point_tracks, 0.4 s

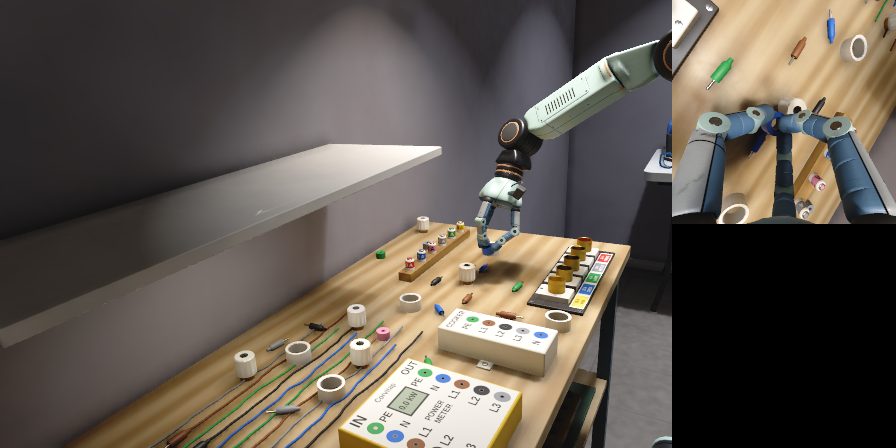R 341 43 1157, -31 95 -3, -86 -27 43, 13, tips 0 -20 146, 2 1 139, -18 11 146. Base. Camera 514, -9 -95 -30
0: (501.6, 191.7, 1.161)
1: (492.7, 244.0, 1.150)
2: (478.3, 239.8, 1.164)
3: (0.000, -0.020, 0.146)
4: (0.002, 0.001, 0.139)
5: (-0.018, 0.011, 0.146)
base: (0.000, 0.000, 0.000)

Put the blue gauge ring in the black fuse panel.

0: (546.8, 191.5, 1.129)
1: (537.5, 243.8, 1.108)
2: (528.0, 241.3, 1.114)
3: (0.001, -0.007, 0.140)
4: (0.002, 0.001, 0.138)
5: (-0.008, -0.004, 0.139)
